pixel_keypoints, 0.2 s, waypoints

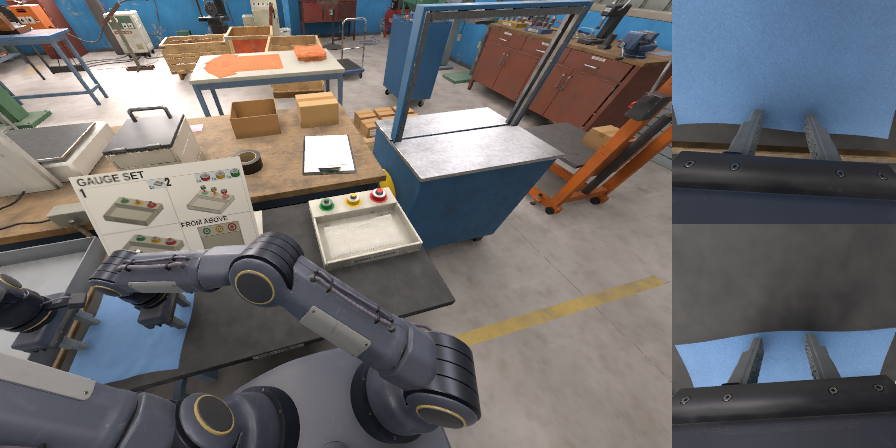R -406 239 599, 0 65 76, 22 74 -64, 47. L -625 275 568, 0 65 76, 22 74 -64, 47. Base. Camera 1426, 0 -65 -76

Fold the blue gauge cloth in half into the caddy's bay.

R321606505 L206639504 B500500500
